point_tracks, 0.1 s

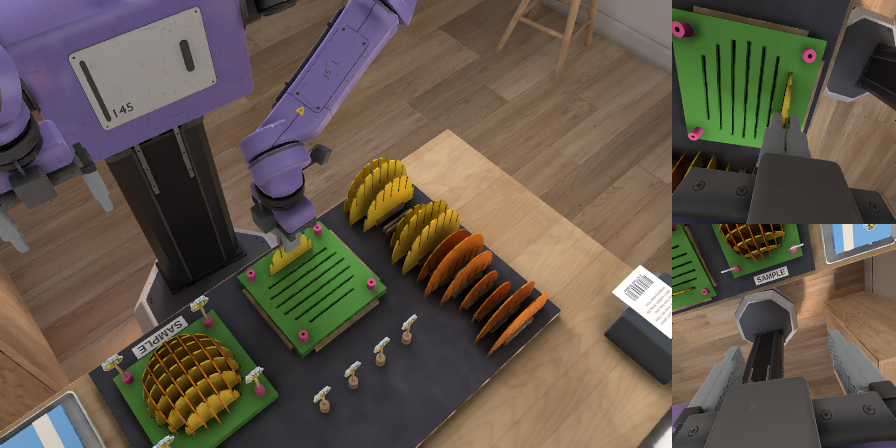R -331 -8 671, 1 57 82, -83 46 -31, 94. L -76 26 891, 1 56 83, -64 -63 44, 7. Base. Camera 847, -1 -57 -82
0: (11.7, 149.4, 0.572)
1: (105.6, 195.5, 0.689)
2: (12.6, 239.0, 0.654)
10: (280.6, 193.8, 0.792)
11: (282.7, 233.9, 0.897)
12: (292.6, 244.6, 0.885)
base: (0.000, 0.000, 0.000)

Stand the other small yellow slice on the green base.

0: (11.7, 149.3, 0.572)
1: (105.6, 195.4, 0.689)
2: (12.6, 238.9, 0.654)
10: (290.3, 176.6, 0.780)
11: (290.9, 218.9, 0.886)
12: (301.8, 230.2, 0.873)
